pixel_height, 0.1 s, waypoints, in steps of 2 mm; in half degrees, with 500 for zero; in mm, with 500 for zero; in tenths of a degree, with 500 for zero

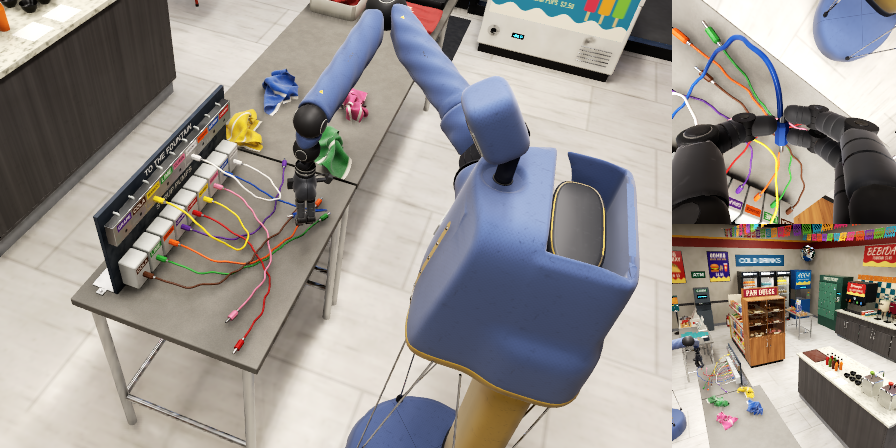R -1 1346 1370, -1 100 0, 21 0 -98, 8, tips 0 -19 158, 15 9 160, -15 14 160. Base. Camera 1547, 5 71 71, 100 -8 0

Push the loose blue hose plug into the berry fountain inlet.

R293190119501507499492t500524484i500481488m500479488 B500500500
